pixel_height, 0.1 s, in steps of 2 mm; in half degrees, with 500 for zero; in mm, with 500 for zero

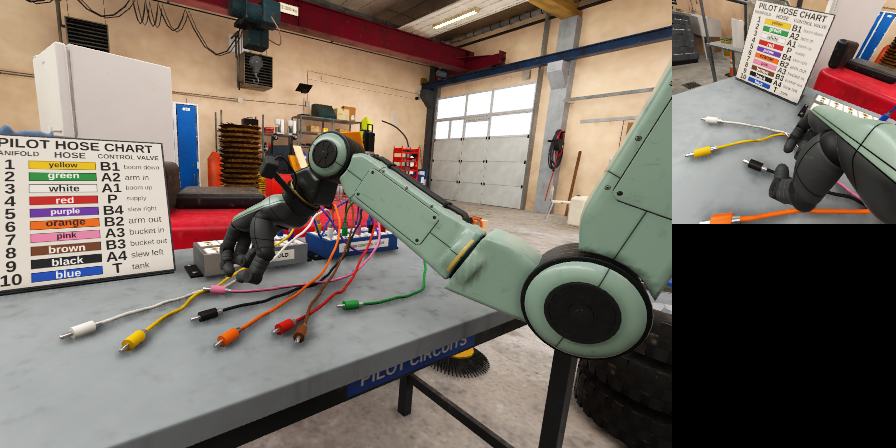R -160 197 531, -29 92 -26, -67 0 74, 11, tips 23 35 129, 23 78 131, 8 52 90, -13 48 79. Camera 1100, 1 18 98, 100 -4 0

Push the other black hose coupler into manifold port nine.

R228286448500500500499t500500500i500500500m500500500r500500500
